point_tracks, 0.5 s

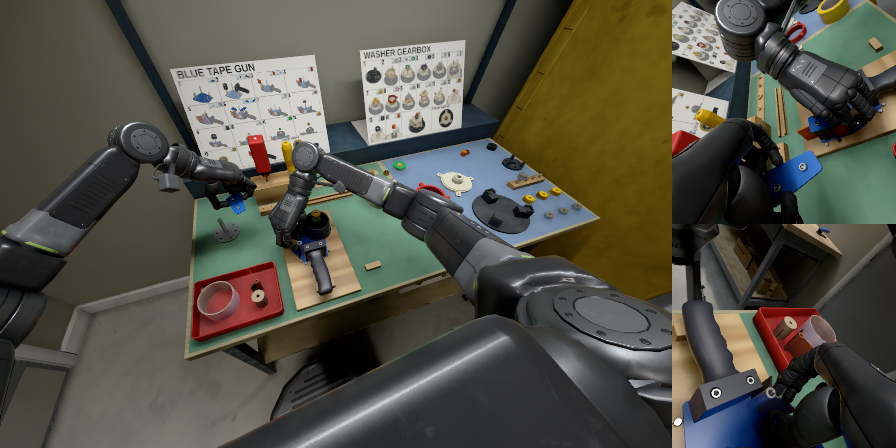R -113 45 623, -3 68 74, -56 60 -57, 13, tips 14 33 124, 23 61 125, 7 61 125, -10 41 64, -22 40 57. L -250 -53 581, 0 62 78, -84 43 -34, 18, tips 16 -23 107, 17 -68 108, 6 -45 65, -10 -42 58, -22 -41 53. Base. Head -22 51. Camera 577, 0 -63 -78
0: (288.1, 207.5, 0.535)
1: (297.6, 235.7, 0.632)
2: (289.5, 243.5, 0.614)
3: (0.014, 0.033, 0.124)
4: (0.023, 0.061, 0.125)
5: (0.007, 0.061, 0.125)
6: (-0.010, 0.041, 0.064)
7: (-0.022, 0.040, 0.057)
10: (217.8, 162.7, 0.488)
11: (229.0, 204.9, 0.575)
12: (243.8, 199.0, 0.588)
13: (0.016, -0.023, 0.107)
14: (0.017, -0.068, 0.108)
15: (0.006, -0.045, 0.065)
16: (-0.010, -0.042, 0.058)
17: (-0.022, -0.041, 0.053)
base: (0.000, 0.000, 0.000)
head: (-0.388, 0.885)

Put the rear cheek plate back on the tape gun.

0: (286.7, 206.2, 0.529)
1: (296.3, 234.8, 0.627)
2: (288.2, 242.6, 0.608)
3: (0.015, 0.033, 0.124)
5: (0.007, 0.060, 0.125)
6: (-0.010, 0.041, 0.066)
7: (-0.021, 0.039, 0.059)
10: (217.9, 162.6, 0.487)
11: (229.8, 204.6, 0.575)
12: (243.2, 199.2, 0.587)
13: (0.016, -0.025, 0.106)
14: (0.018, -0.063, 0.106)
16: (-0.010, -0.043, 0.058)
17: (-0.021, -0.041, 0.053)
